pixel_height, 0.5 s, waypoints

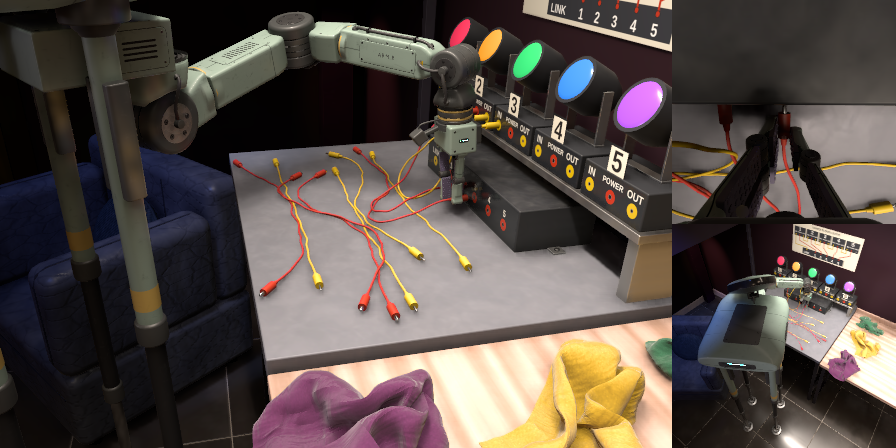R 229 470 1099, 8 100 2, 21 0 -98, 12. Base. Camera 516, 0 44 90, 100 0 0

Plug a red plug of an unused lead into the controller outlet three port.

R460191046500500500488
